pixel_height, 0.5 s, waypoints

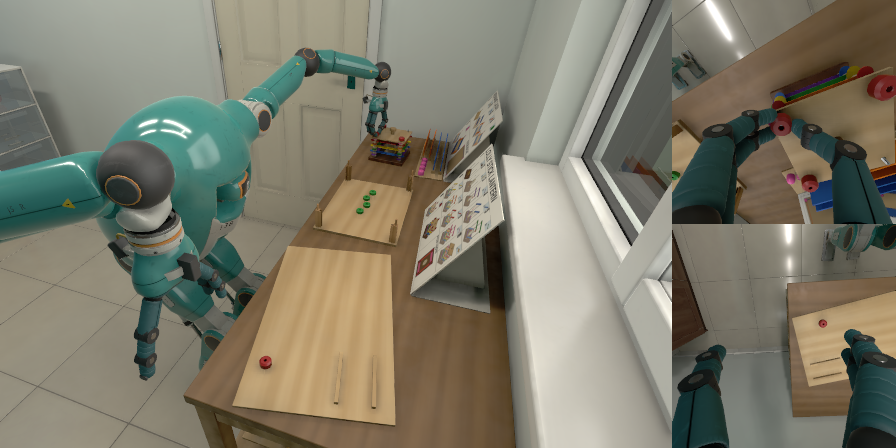R -204 415 343, 0 100 0, 31 0 95, 126, tips 0 -75 146, 12 74 147, -12 74 147. L 184 543 1461, 1 100 -1, 75 0 67, 14, tips 0 16 145, 12 -15 146, -12 -16 146. Base. Camera 666, 2 57 82, 100 -3 0

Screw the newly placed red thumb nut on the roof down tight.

R184321251 L376131123502628500486t500493498i500505498m500505498 B500500500
